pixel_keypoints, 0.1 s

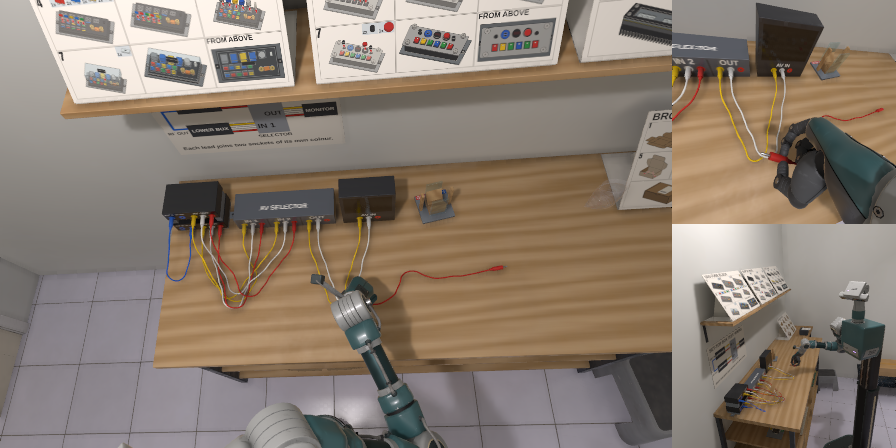R 25 200 1206, -29 45 84, 56 -63 53, 0, tips 17 35 106, 22 55 108, 7 45 62, -10 43 56, -22 42 51. Base. Camera 1276, -10 -41 -91

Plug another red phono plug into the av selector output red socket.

R520587514500611513508602516t503513494i498489493m500500501r500500500l501499501 B500500500
